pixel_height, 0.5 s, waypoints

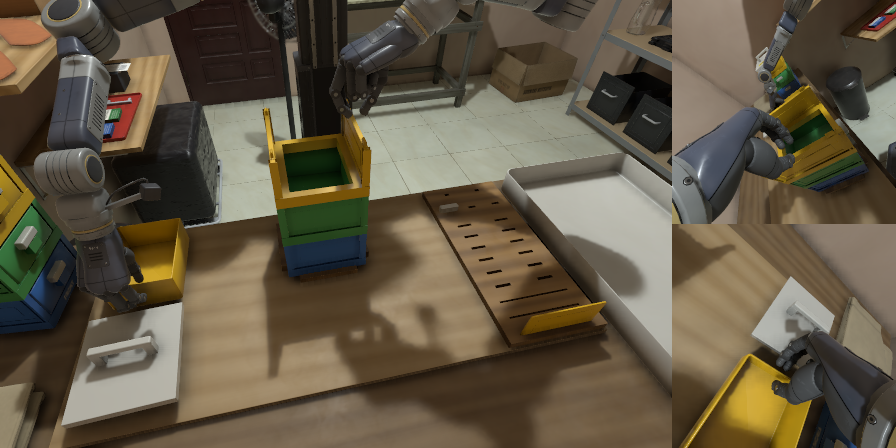R -382 555 403, -6 96 28, 19 29 -94, 22, tips 15 29 125, 24 65 125, 6 66 126, -10 41 66, -22 39 60. L 27 295 573, -15 99 -3, 96 15 22, 14, tips 15 -33 124, 24 -61 125, 6 -62 126, -10 -42 58, -22 -41 52. Base. Camera 627, -2 70 71, 100 2 0

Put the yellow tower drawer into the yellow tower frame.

R136286072500500500501t500500500i500500500m500500500r500500500l500500500 L398107352500467500503t500502500i500500500m500500500r500501506l500501506 B500500500
